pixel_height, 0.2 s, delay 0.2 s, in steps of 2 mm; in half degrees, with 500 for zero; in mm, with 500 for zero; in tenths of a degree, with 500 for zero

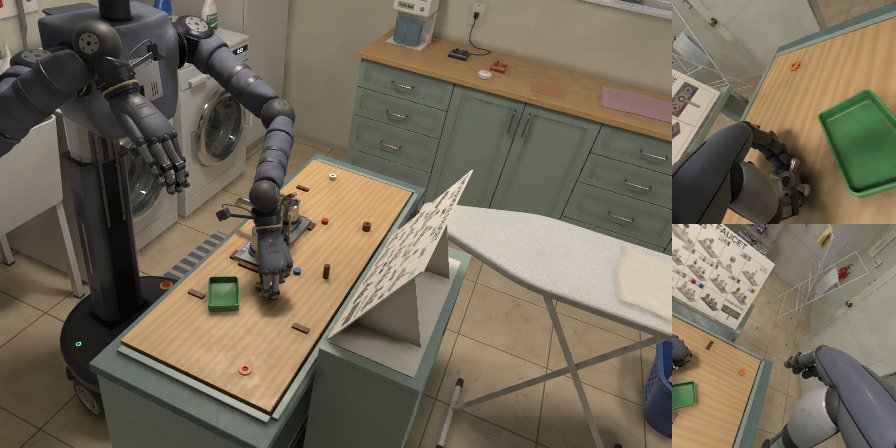R -250 516 827, 0 100 0, 83 0 -55, 96, tips 15 -12 123, 21 106 124, 4 106 125, -13 107 122, -28 104 102. L -57 896 958, 0 100 0, -35 0 94, 34, tips 14 -22 124, 23 -71 125, 6 -71 125, -10 -43 56, -22 -42 51. Base. Camera 1774, 7 58 81, 99 -12 0

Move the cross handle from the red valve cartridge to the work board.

R158169629 L265286441500500500510t500505501i501495500m500495500r500502506l500503507 B500500500
